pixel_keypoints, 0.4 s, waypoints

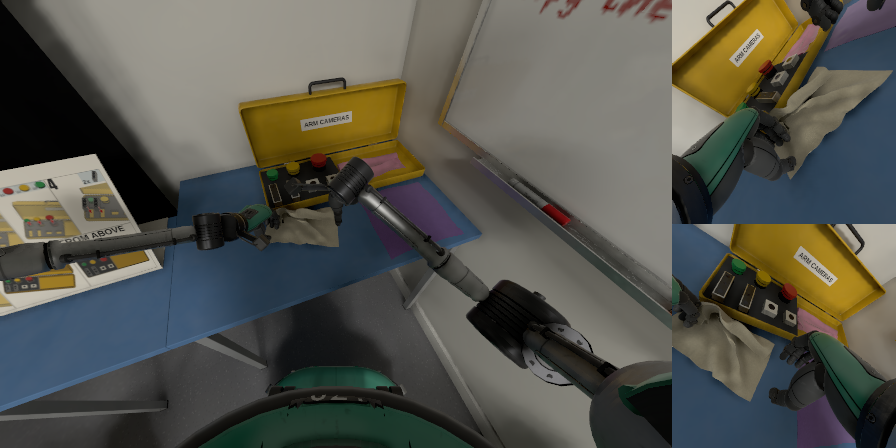R 4 -31 594, -1 63 78, -4 -78 63, 48, tips 15 15 124, 21 78 125, 4 79 126, -13 79 122, -28 81 110. L -190 21 659, 7 47 88, -35 84 -42, 24, tips 15 -27 124, 21 -66 125, 4 -67 125, -13 -67 121, -27 -69 109. Base. Head 0 46. Camera 1313, 0 -62 -79

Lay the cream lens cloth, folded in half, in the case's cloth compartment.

R501428500501498495500465504t500500500i500500500m500500500r500500500l500500500 L423470517431518500440496513t500504500i500496500m500496500r500497500l500497500 B500500500
